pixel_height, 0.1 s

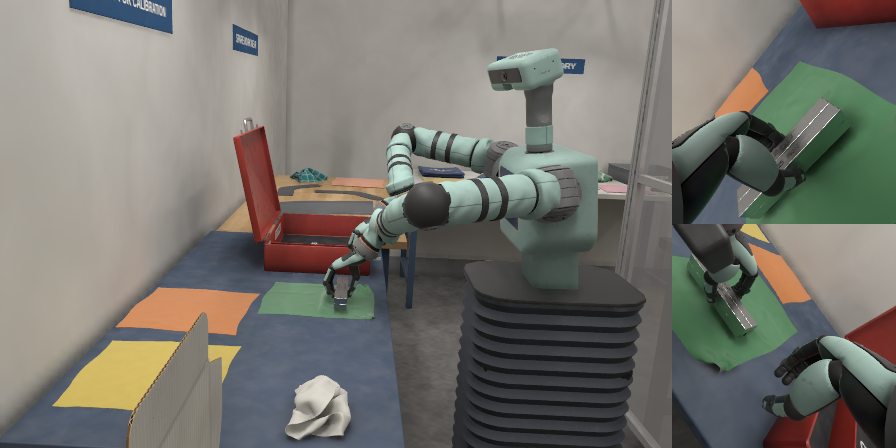R 94 452 1571, 0 100 0, -98 0 -18, 24, tips 12 21 104, 18 57 105, 3 58 105. L 34 503 1414, 0 100 0, 100 0 -8, 24, tips 14 -23 104, 17 -60 106, 3 -60 105. Base. Camera 528, 1 23 97, 100 -4 0

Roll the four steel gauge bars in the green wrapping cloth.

R364255076500500500501t500500500i500500500m500500500 L336290028500500501485t502474490i500518494m500508497 B500500500
